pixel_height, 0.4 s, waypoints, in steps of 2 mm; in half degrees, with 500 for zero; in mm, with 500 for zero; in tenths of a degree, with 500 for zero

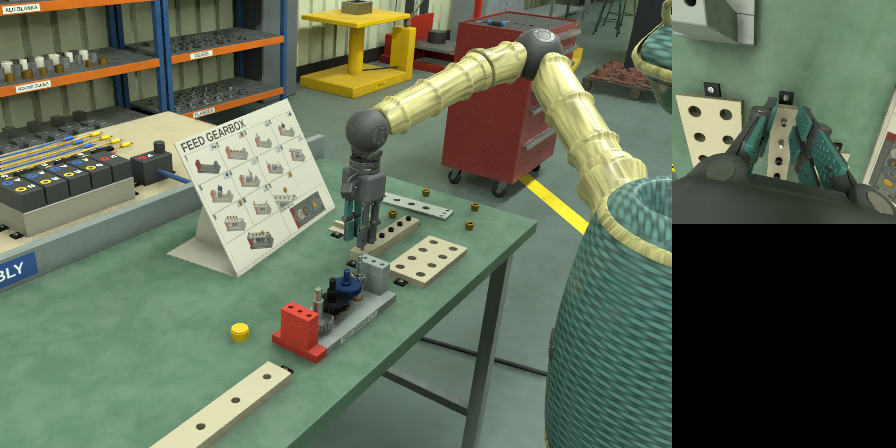R 81 635 1271, 0 100 0, -69 0 72, 26. Base. Camera 1527, 2 44 90, 100 -4 0

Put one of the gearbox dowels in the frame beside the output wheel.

R357241435 B500500500
